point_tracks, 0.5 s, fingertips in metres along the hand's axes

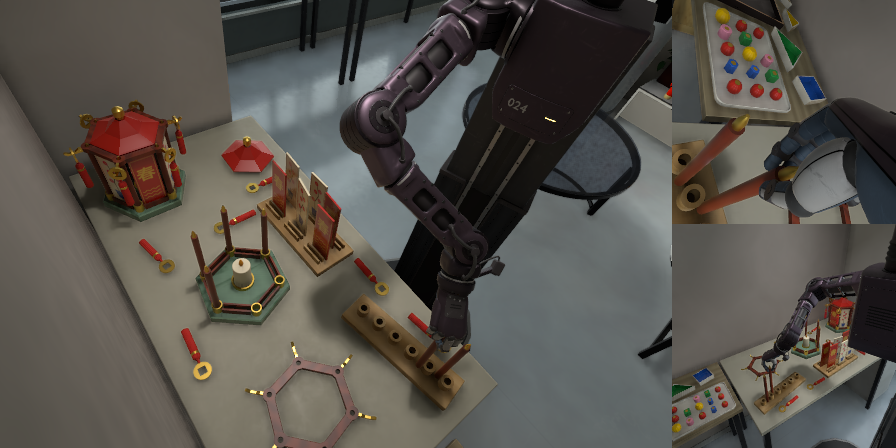R 208 219 767, -12 61 79, -10 78 -62, 7, tips 13 28 105, 20 47 105, 5 49 105, -8 33 49, -18 34 44. Base. Camera 910, 12 -61 -78
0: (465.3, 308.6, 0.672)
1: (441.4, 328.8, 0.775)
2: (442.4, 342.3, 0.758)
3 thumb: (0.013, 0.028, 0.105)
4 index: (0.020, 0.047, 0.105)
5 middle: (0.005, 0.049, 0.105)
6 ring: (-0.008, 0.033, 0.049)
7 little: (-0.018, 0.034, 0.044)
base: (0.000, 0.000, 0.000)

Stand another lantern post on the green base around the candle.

0: (438.8, 280.4, 0.634)
1: (417.7, 307.8, 0.734)
2: (416.2, 317.3, 0.722)
3 thumb: (0.013, 0.038, 0.102)
4 index: (0.019, 0.043, 0.104)
5 middle: (0.005, 0.043, 0.103)
6 ring: (-0.008, 0.034, 0.048)
7 little: (-0.018, 0.034, 0.043)
